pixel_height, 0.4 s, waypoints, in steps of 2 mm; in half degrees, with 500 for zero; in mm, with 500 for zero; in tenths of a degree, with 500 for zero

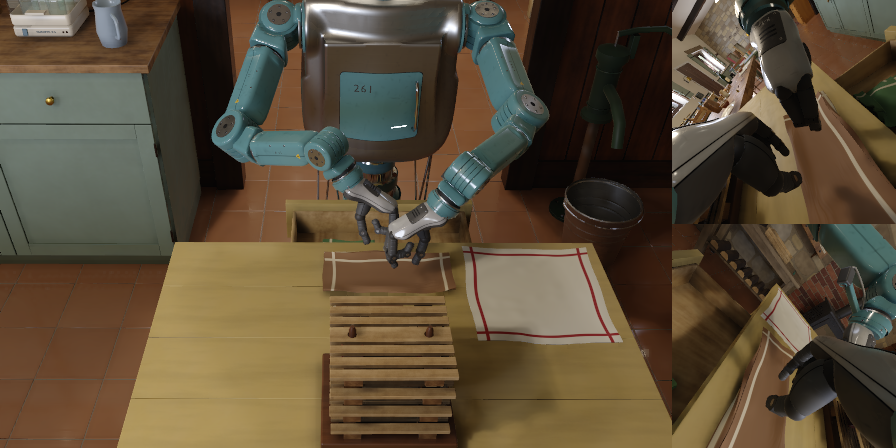R 89 912 1092, 0 98 -21, 97 -5 -24, 16, tips 15 25 124, 15 68 125, 6 44 74. L 140 912 1026, 0 100 -4, 97 1 24, 16, tips 15 -25 124, 15 -69 125, 6 -43 74. Base. Camera 1779, 0 62 78, 100 0 0

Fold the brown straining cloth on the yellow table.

R389248417491473507501t500500500i500500500 L388271417495528498499t500501500i500500500m500500500
